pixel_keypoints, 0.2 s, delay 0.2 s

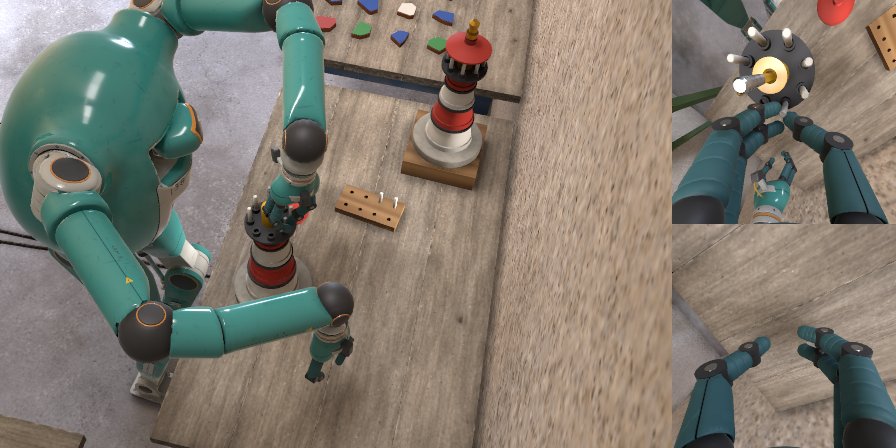R -16 268 1490, -4 58 81, 57 -65 50, 30, tips 0 -24 145, 12 23 146, -12 23 147. L -89 -6 1466, -16 55 82, 88 -29 37, 0, tips 0 7 146, 12 -11 147, -12 -7 146. Base. Camera 1504, 4 -58 -82

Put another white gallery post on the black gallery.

R493665500484721501497697499t500500500i500500500m500500500 L459434497458488498446494496t500504500i500496500m500496500 B500500500
